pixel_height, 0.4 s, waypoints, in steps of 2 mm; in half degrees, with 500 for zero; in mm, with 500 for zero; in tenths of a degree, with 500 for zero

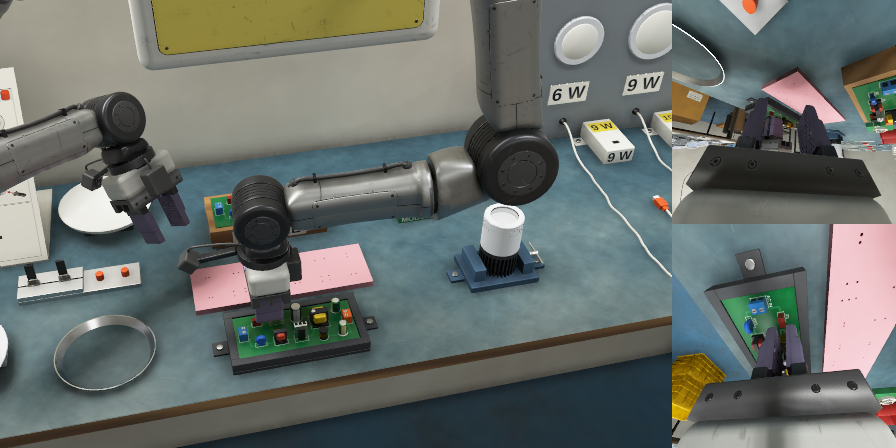R -97 836 826, 0 100 0, -23 0 97, 9. L -253 782 942, 36 89 -27, 60 0 80, 40. Base. Camera 1703, 0 64 77, 100 0 0

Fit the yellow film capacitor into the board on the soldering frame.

R267308433500500500491 L165226460 B500500500
